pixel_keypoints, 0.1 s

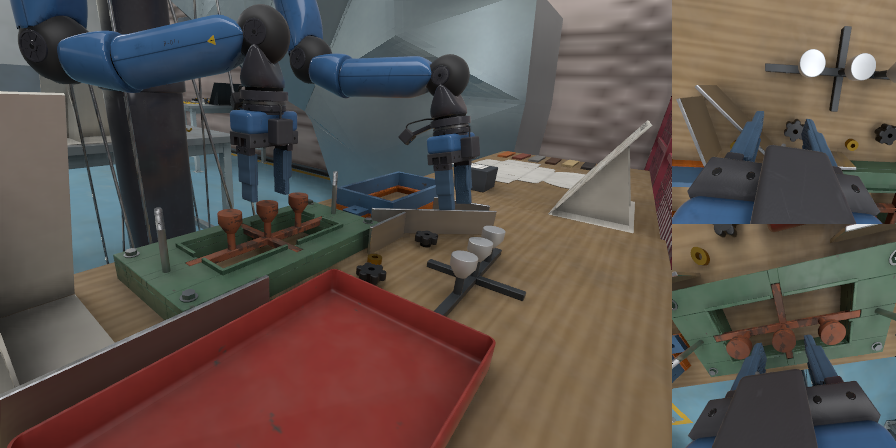R -114 -56 568, -5 93 36, -64 25 -73, 56. L 228 -45 664, 13 97 18, -72 22 -66, 56. Base. Camera 279, 5 -93 -36

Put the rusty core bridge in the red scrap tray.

R429357516447461514412475515 L621373421616482415638470420 B500500500
